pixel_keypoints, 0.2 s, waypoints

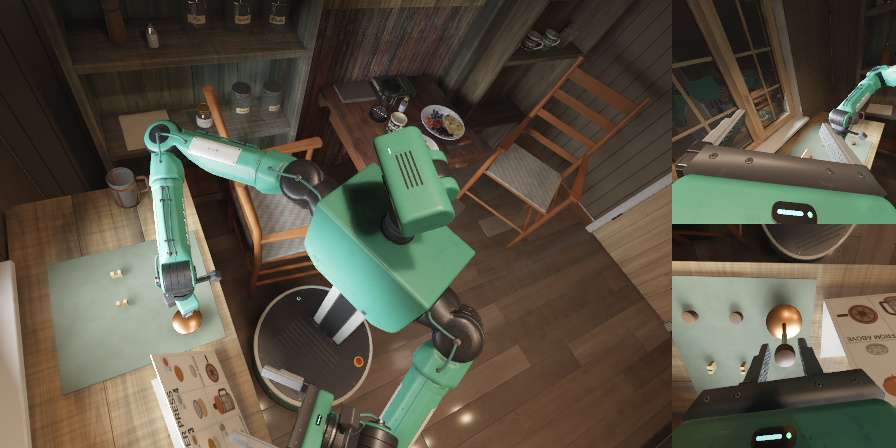R -435 235 1087, -25 52 82, 57 76 -30, 41. L -133 293 622, -93 -37 5, 24 -48 84, 110. Base. Camera 1311, 24 -51 -83

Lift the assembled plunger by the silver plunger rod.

R345597500340612493358628506 L486807501434716500401820500 B500500500
